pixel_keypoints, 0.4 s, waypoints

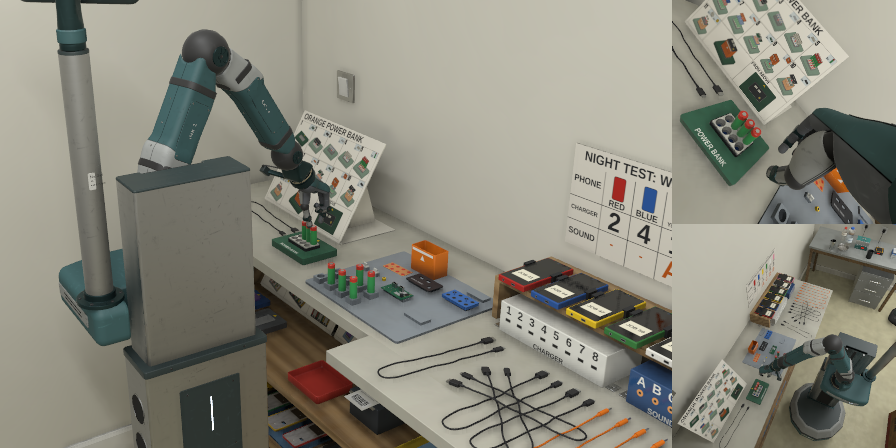R -53 -9 2232, -1 92 38, 67 -28 69, 13, tips 15 27 124, 15 67 125, 6 43 74. Base. Camera 960, 0 -93 -38

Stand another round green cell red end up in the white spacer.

R496466437489539438504534437t500500500i500501500m500500500
